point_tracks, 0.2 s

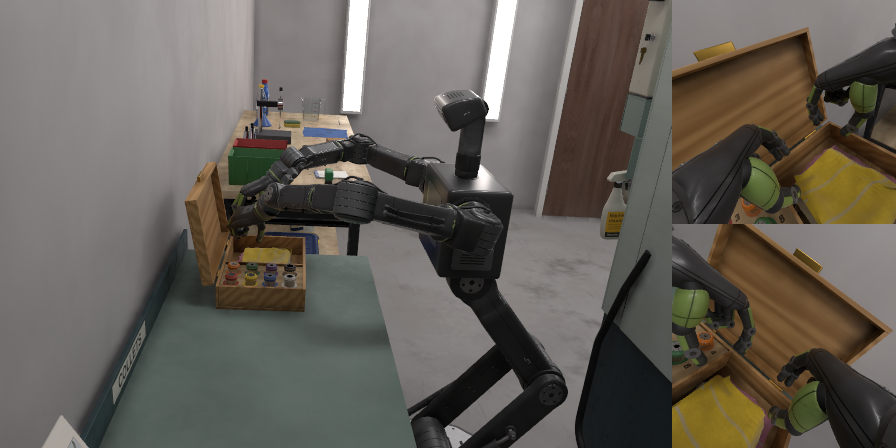R -261 -15 1837, -19 96 21, -94 -12 -31, 36, tips 15 22 124, 23 72 125, 7 73 126, -10 41 66, -21 39 60. L -249 34 1733, -5 72 69, 95 25 -19, 44, tips 15 -18 125, 23 -76 125, 6 -77 125, -10 -40 66, -22 -40 59. Base. Camera 792, 7 -94 -35
0: (255.1, 179.3, 1.812)
1: (257.9, 219.0, 1.846)
2: (239.6, 216.8, 1.828)
3: (0.015, 0.022, 0.124)
4: (0.023, 0.072, 0.125)
5: (0.007, 0.073, 0.126)
6: (-0.010, 0.041, 0.066)
7: (-0.021, 0.039, 0.060)
10: (245.5, 203.9, 1.650)
11: (258.1, 237.8, 1.727)
12: (237.5, 232.2, 1.739)
13: (0.015, -0.018, 0.125)
14: (0.023, -0.076, 0.125)
15: (0.006, -0.077, 0.125)
16: (-0.010, -0.040, 0.066)
17: (-0.022, -0.040, 0.059)
base: (0.000, 0.000, 0.000)

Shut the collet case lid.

0: (257.5, 172.0, 1.794)
1: (259.9, 212.2, 1.829)
2: (240.9, 209.5, 1.813)
3: (0.015, 0.021, 0.124)
4: (0.023, 0.073, 0.125)
5: (0.007, 0.074, 0.126)
10: (249.6, 201.9, 1.630)
11: (263.9, 237.9, 1.703)
12: (237.5, 230.8, 1.717)
13: (0.015, -0.009, 0.124)
14: (0.023, -0.084, 0.125)
15: (0.006, -0.085, 0.125)
16: (-0.010, -0.041, 0.066)
17: (-0.021, -0.040, 0.058)
